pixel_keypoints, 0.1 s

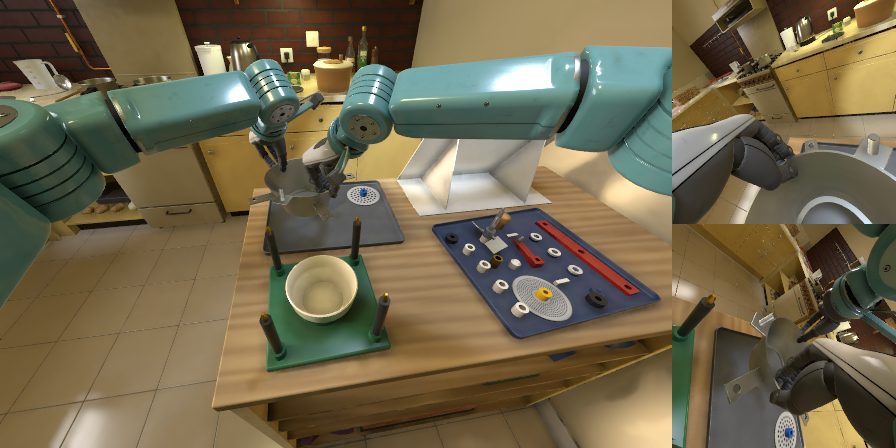R -15 -70 496, 16 58 80, -76 -44 47, 1, tips 15 37 124, 24 54 125, 6 52 124. L -135 -139 571, 17 58 80, 76 44 -48, 0, tips 16 -39 124, 24 -52 126, 6 -50 124. Base. Camera 1299, 0 -74 -67

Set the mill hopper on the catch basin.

R473373431493454441488449439t502519493i498491496m500493497 L423334463448410464444405467t502484493i497511496m500505497 B500500500
